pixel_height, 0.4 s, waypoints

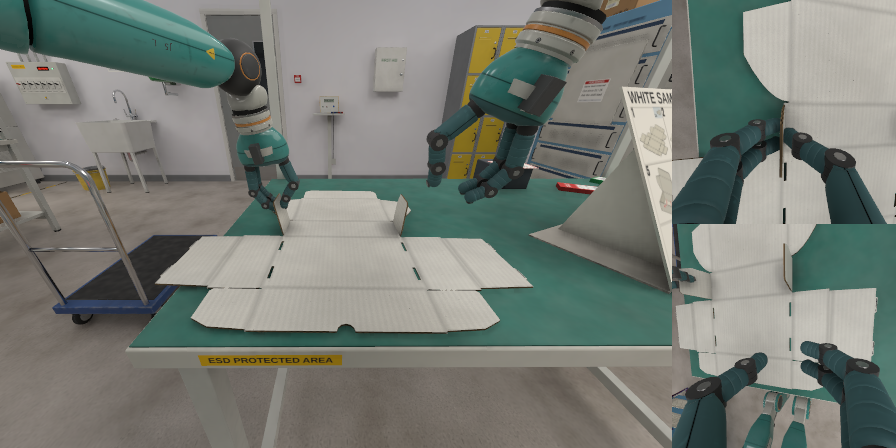R 159 93 321, -30 93 21, 95 30 4, 36, tips 0 -27 145, 12 26 146, -12 26 147. L -114 178 472, 14 97 20, 99 -14 -3, 0, tips 0 6 145, 12 -9 146, -12 -8 146. Base. Head 0 26. Camera 240, 0 43 90, 100 0 0

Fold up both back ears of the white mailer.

R454181147500500500501t500500501i500499501m500500500 L280201062500500500500t500480488i500516492m500516492 B493510493
